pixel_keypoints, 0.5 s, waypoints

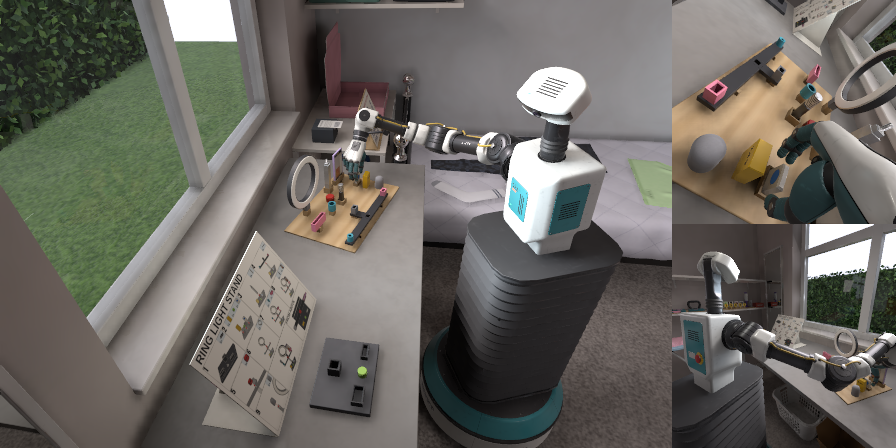R 90 -207 1761, 4 78 63, -45 57 -68, 46, tips 15 16 124, 23 78 125, 7 77 126, -10 40 66, -21 39 60. Base. Camera 1002, -4 -78 -63

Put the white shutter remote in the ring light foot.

R520386499523421495518428504t502512501i498488501m497487500r500500500l500500500 B500500500
